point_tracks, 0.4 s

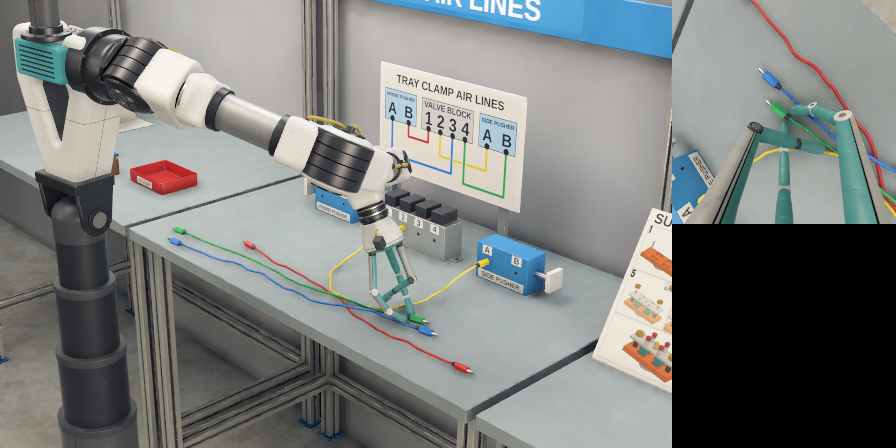R 150 179 2106, 36 92 13, -77 21 61, 46, tips 0 53 154, 15 9 199, -15 9 200. Base. Camera 980, 0 -93 -38
0: (388.8, 257.3, 2.090)
1: (423.3, 309.9, 2.086)
2: (396.4, 315.1, 2.126)
3: (0.000, 0.053, 0.154)
4: (0.015, 0.009, 0.199)
5: (-0.015, 0.009, 0.200)
base: (0.000, 0.000, 0.000)

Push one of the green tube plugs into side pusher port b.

0: (389.0, 259.2, 2.091)
1: (423.9, 311.6, 2.087)
2: (396.2, 316.9, 2.128)
4: (0.014, 0.012, 0.201)
5: (-0.017, 0.011, 0.201)
